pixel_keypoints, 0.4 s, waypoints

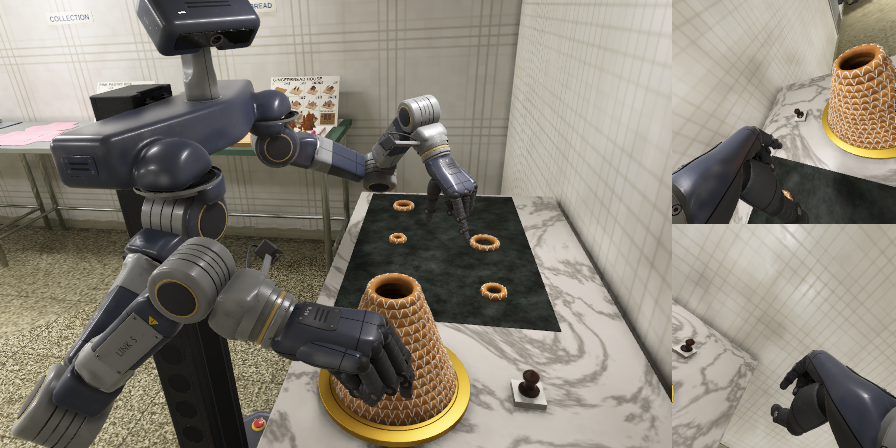R 54 180 486, 47 83 30, 86 -35 -37, 12, tips 15 28 124, 15 67 126, 7 43 74, -10 40 66, -22 39 59. L 225 3 913, 5 90 43, -51 -34 79, 64, tips 15 7 124, 15 -100 125, 6 -43 74, -10 -40 66, -21 -39 59. Base. Camera 617, -5 -90 -43

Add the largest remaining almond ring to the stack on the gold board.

R497618500538750498560743502t500500500i500500500m500499499r500500500l501501499 L631433642613496627643514642t500500500i500499500m500500500r500500500l500500500 B500500500
